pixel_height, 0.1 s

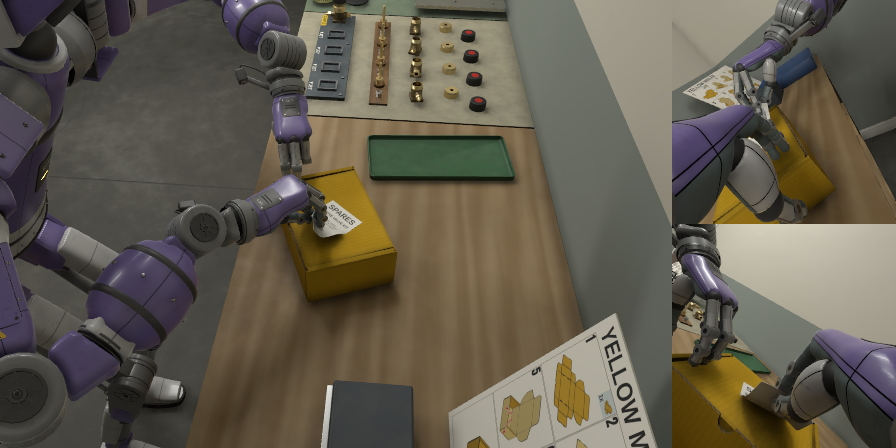R -39 689 704, 48 80 37, 63 -61 48, 0, tips 15 39 124, 23 49 125, 4 51 125, -13 47 122. L -80 724 849, 5 97 -25, -18 25 95, 59, tips 15 -10 124, 23 -85 125, 6 -82 125, -10 -40 66. Base. Camera 813, 1 71 70, 100 -1 0

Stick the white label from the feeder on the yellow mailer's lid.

R309213124t502517494i498490496m501495498r500500500 L300170098510500503501t500501500i500500500m500498500r500499500 B500500500
